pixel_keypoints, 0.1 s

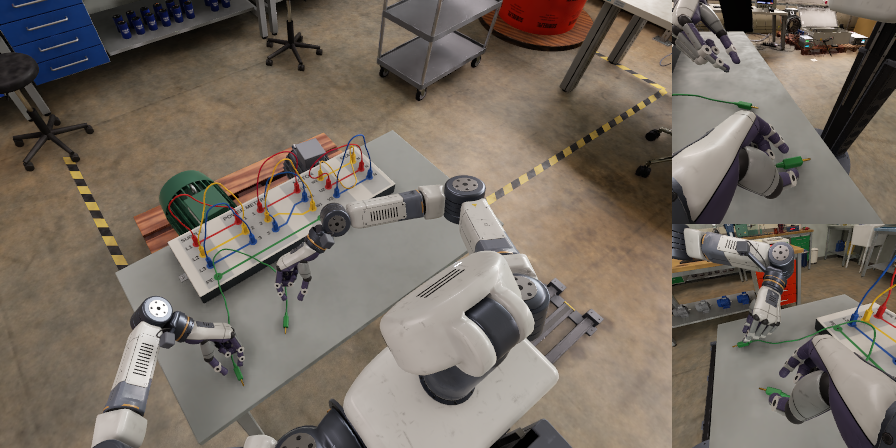R -110 180 1036, -2 97 24, -100 -1 -3, 13, tips 15 27 124, 15 66 125, 7 44 74, -10 40 66, -21 39 60. L -251 340 989, 31 90 30, -86 41 -32, 13, tips 15 -28 124, 15 -67 125, 7 -43 74, -10 -40 66, -22 -39 59. Base. Camera 1043, 2 -59 -81

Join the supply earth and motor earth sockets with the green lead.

R455537500461605500451605500t500500500i500500500m500500500r500500500l500500500 L379653515392720514407708516t500500500i500500500m500500500r500500500l500500500 B500500500
